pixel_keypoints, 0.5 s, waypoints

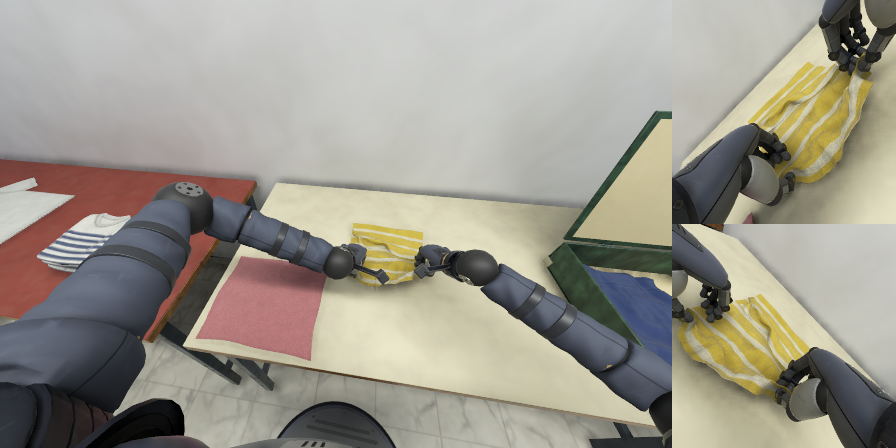R 254 142 666, -1 67 75, -12 -74 66, 0, tips 16 45 121, 21 59 125, 4 58 124, -13 54 121, -28 57 109. L 65 145 705, 3 66 75, -39 70 -59, 19, tips 15 -33 122, 21 -65 124, 4 -70 125, -13 -67 122, -28 -69 109. Base. Head 10 45. Camera 615, 0 -71 -71

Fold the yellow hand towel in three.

R598534501t501510496i500490497m500498499r500500500l500500500 L520536502516577501521558507t500508502i500497501m500502500r500498500l500497500
